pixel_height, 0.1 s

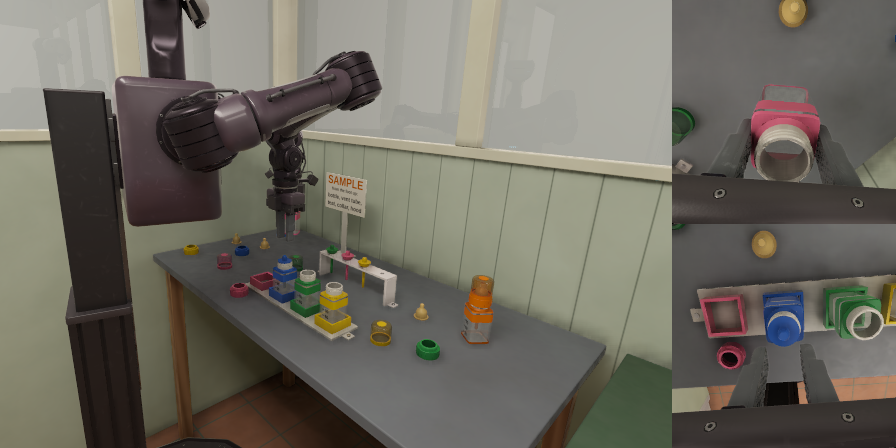R -125 328 1029, 0 100 0, 69 0 -72, 28. L -148 374 1431, 0 100 0, 20 0 98, 51. Base. Camera 518, 1 27 96, 100 -4 0

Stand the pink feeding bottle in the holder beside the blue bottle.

R284234190500500500500 L291213144500500500494 B500500502
